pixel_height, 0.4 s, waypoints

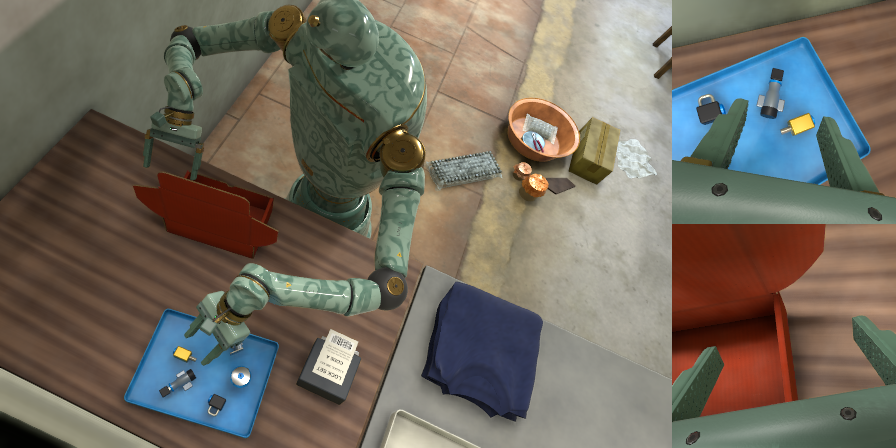R -238 1057 709, -13 75 -64, -98 0 20, 110. L -108 1058 264, -50 77 -39, -60 1 80, 60. Base. Camera 1226, 15 86 48, 98 -18 0

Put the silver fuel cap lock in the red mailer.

R179161171529506493500 L198345168 B500500500
